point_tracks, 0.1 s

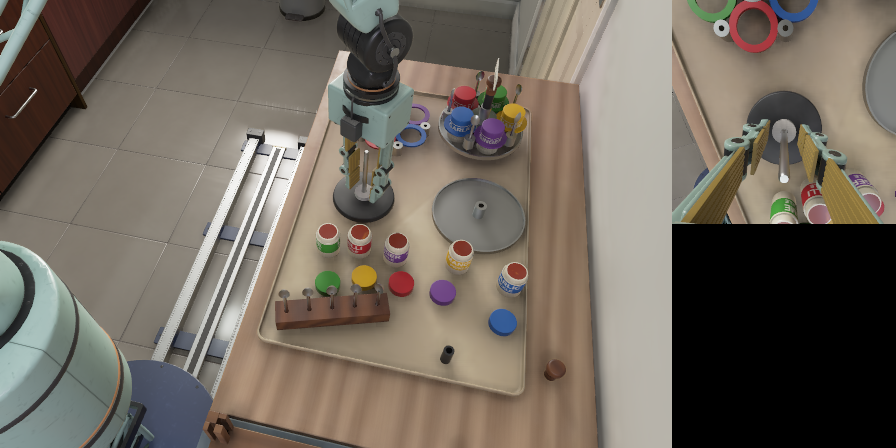R 56 -81 1053, 0 58 81, 79 50 -36, 45. Camera 1684, 0 -58 -81
0: (366.5, 138.5, 0.955)
1: (350.4, 173.9, 1.065)
2: (377.2, 189.7, 1.041)

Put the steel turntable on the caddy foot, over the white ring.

0: (367.3, 125.0, 0.929)
1: (350.8, 162.8, 1.038)
2: (378.3, 178.7, 1.014)
